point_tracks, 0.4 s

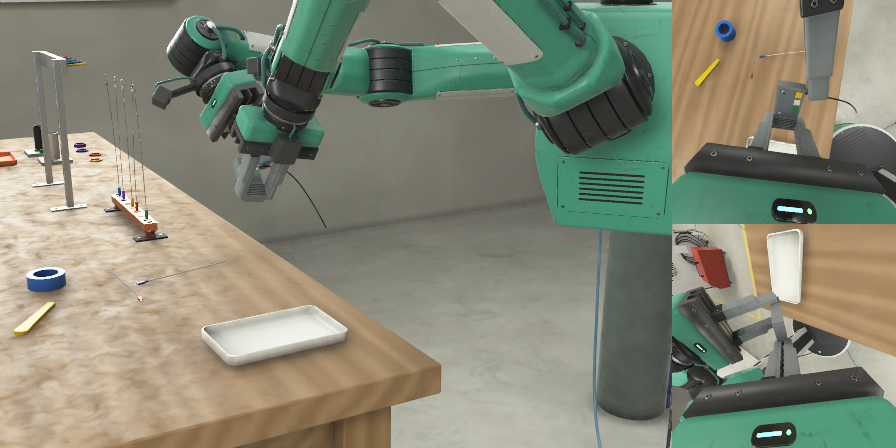R -108 -94 1222, 50 83 -25, -45 49 74, 2. L -112 -50 1174, -36 75 56, 86 4 50, 31. Camera 450, -1 -96 -27
0: (222.2, 92.4, 1.252)
1: (263.4, 153.8, 1.214)
2: (257.5, 162.2, 1.231)
10: (282.7, 117.3, 1.107)
11: (271.1, 188.6, 1.187)
12: (237.7, 186.4, 1.161)

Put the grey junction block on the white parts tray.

0: (226.7, 92.2, 1.256)
1: (264.6, 154.6, 1.216)
2: (259.3, 162.1, 1.231)
10: (284.6, 118.0, 1.108)
11: (263.9, 188.4, 1.181)
12: (250.8, 187.5, 1.171)
